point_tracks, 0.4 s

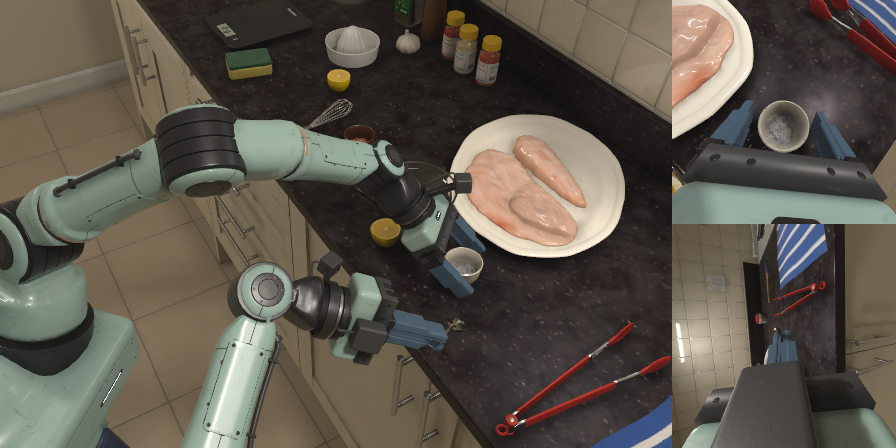R 120 138 828, 92 26 28, -35 86 38, 1. L 206 68 1048, 66 67 33, -34 66 -67, 82. Camera 1722, 0 -71 -70
0: (342.6, 313.3, 0.794)
1: (435.8, 327.9, 0.824)
2: (428.7, 341.6, 0.832)
10: (419.2, 214.8, 1.008)
11: (460.0, 290.6, 1.014)
12: (473.6, 244.5, 1.082)

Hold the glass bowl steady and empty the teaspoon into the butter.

0: (342.6, 313.2, 0.795)
1: (435.6, 328.1, 0.824)
2: (428.9, 341.0, 0.832)
10: (415.9, 186.4, 0.982)
11: (459.4, 261.1, 0.992)
12: (470.5, 220.6, 1.053)
